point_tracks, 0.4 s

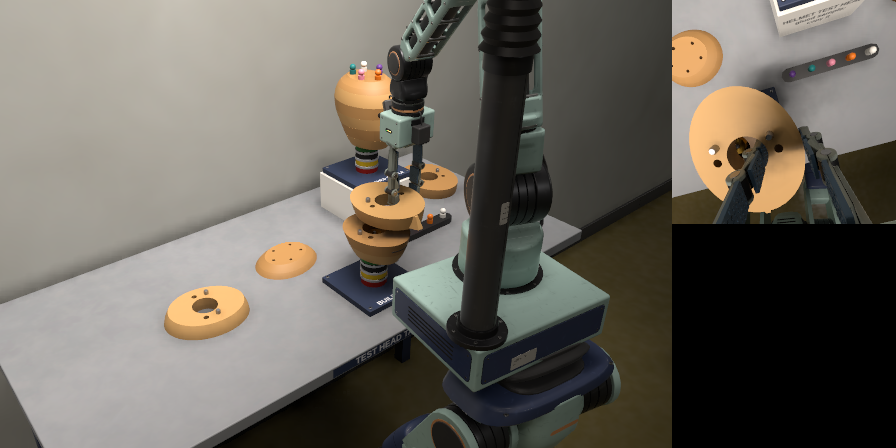R 142 -64 1408, 1 86 50, 79 -31 52, 45. Base. Camera 851, -1 -86 -50
0: (405.3, 139.1, 1.348)
1: (391.3, 196.8, 1.391)
2: (414.3, 187.8, 1.425)
base: (0.000, 0.000, 0.000)

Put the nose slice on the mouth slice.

0: (394.7, 149.1, 1.331)
1: (381.7, 206.5, 1.376)
2: (401.5, 199.1, 1.405)
